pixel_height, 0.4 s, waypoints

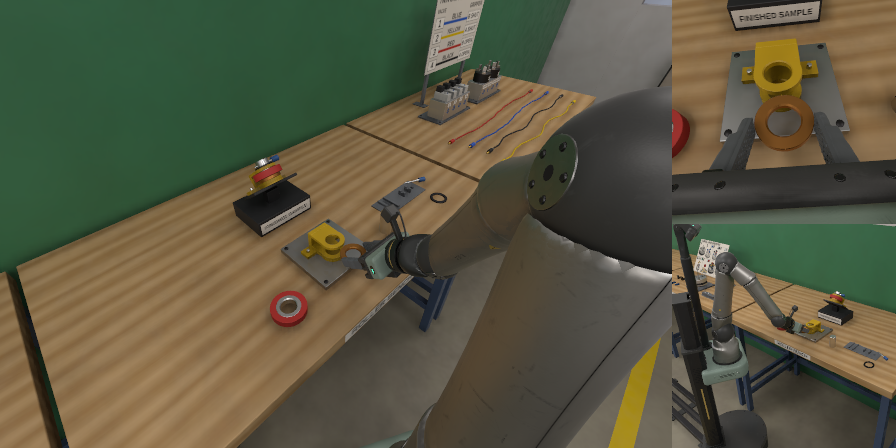R 50 523 481, -56 60 57, 72 0 70, 59. Base. Head -15 42. Camera 593, 0 67 74, 100 0 0

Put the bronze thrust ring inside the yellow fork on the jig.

R355259049500499500490 B500500500
